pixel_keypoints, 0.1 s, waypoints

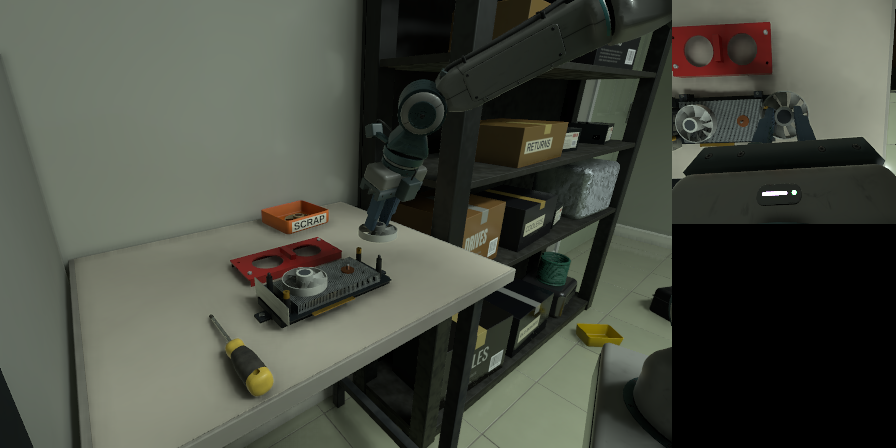R 80 -6 670, -23 77 59, 78 -22 59, 27. Base. Camera 332, 0 -94 -35

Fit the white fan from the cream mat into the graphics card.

R540426426509518425524508429 B501500500
